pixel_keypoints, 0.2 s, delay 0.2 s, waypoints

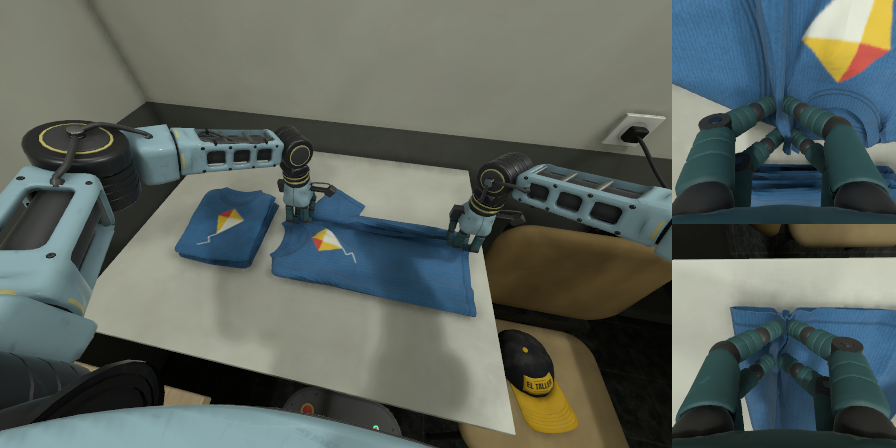R 307 47 632, 0 62 79, -20 77 -61, 1, tips 18 -7 131, 19 9 131, -19 0 129, -19 -16 129. L -89 -19 683, 0 62 79, -20 77 -61, 0, tips 18 3 131, 19 -13 130, -19 -5 132, -19 12 131. Base. Head 11 52. Camera 1355, 0 -62 -79

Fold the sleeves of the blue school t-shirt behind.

R653474404628523415629530422t500527482i500460470m500467471r500535477 L454431414459489426462481427t500472480i500539472m500539467r500461470 B500500500 E498499
